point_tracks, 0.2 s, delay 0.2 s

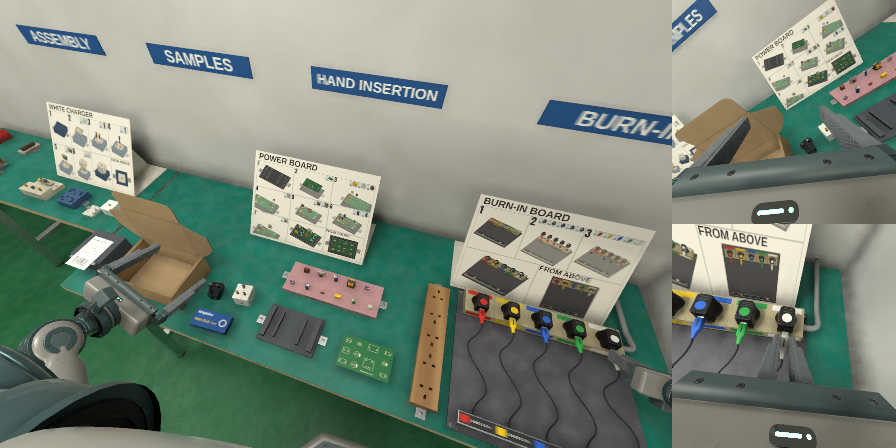R 700 333 742, 21 3 98, 95 24 -21, 15. L -375 101 710, 32 -37 88, 80 60 -4, 128. Base. Camera 839, 0 -66 -75
0: (660.1, 381.7, 0.625)
1: (610.9, 355.8, 0.746)
2: (627.1, 360.6, 0.738)
10: (129.8, 295.2, 0.605)
11: (200.7, 285.1, 0.707)
12: (151.9, 247.0, 0.713)
base: (0.000, 0.000, 0.000)

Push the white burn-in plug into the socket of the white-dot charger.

0: (659.7, 381.0, 0.625)
1: (614.3, 356.1, 0.745)
2: (623.6, 358.9, 0.740)
10: (129.6, 295.5, 0.604)
11: (200.6, 285.3, 0.707)
12: (151.7, 247.2, 0.712)
